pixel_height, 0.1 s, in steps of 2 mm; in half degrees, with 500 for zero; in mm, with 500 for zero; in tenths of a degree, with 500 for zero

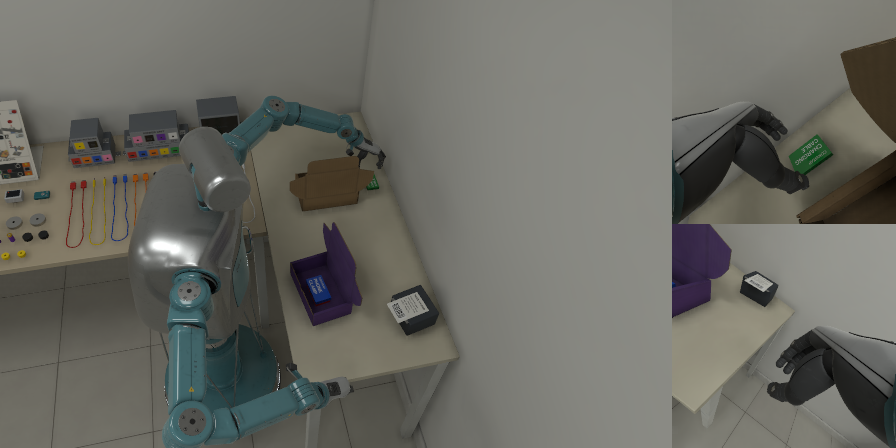R 78 1466 588, -7 98 20, 95 0 32, 26, tips 15 27 124, 21 67 125, 4 68 125. L 219 1499 1510, 1 100 -6, -97 0 -24, 70, tips 15 -4 125, 21 -89 126, 4 -89 125. Base. Camera 2387, 5 78 63, 100 -6 0

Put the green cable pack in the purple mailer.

R331392461500500500501t500500500i500500500m500500500 L368167439500500500501t500501500i500500500m500500500 B500500500
